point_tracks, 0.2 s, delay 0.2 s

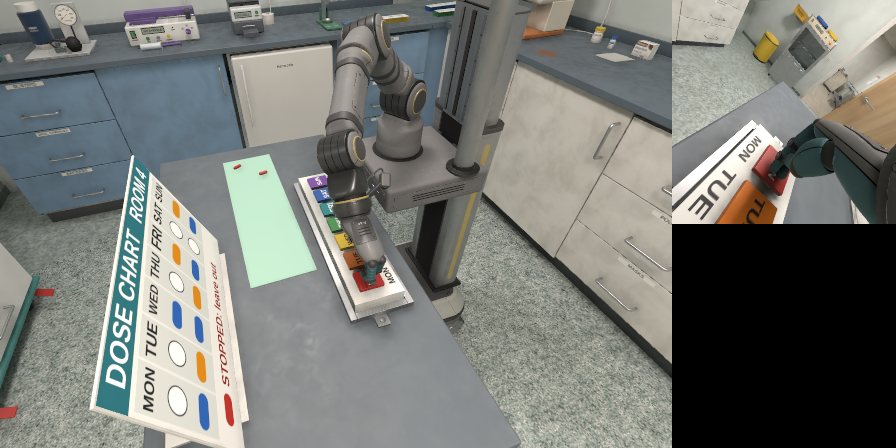R 58 91 626, 3 74 67, 31 63 -71, 0, tips 12 54 96, 17 32 100, 4 32 99. Base. Camera 536, -2 -74 -67
0: (371.3, 224.4, 0.545)
1: (366.3, 271.1, 0.633)
2: (370.6, 279.5, 0.619)
3: (0.012, 0.054, 0.096)
4: (0.017, 0.032, 0.100)
5: (0.004, 0.032, 0.099)
base: (0.000, 0.000, 0.000)

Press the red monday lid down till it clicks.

0: (360.1, 176.7, 0.548)
1: (345.1, 216.7, 0.662)
2: (373.2, 252.2, 0.595)
3: (0.010, -0.007, 0.104)
4: (0.020, 0.087, 0.104)
5: (0.003, 0.089, 0.105)
